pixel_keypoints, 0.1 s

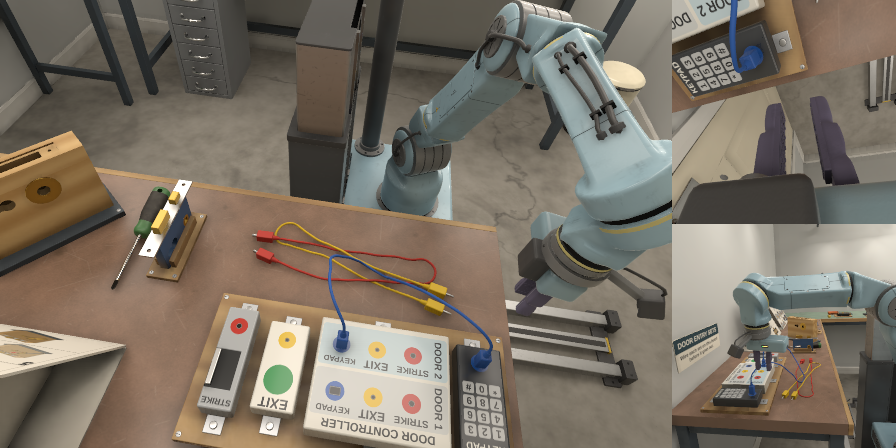R 235 97 521, -19 64 75, 23 -71 66, 20. Base. Camera 598, 6 -63 -78

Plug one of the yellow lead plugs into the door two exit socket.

R702507554666619542666581540 B500500500
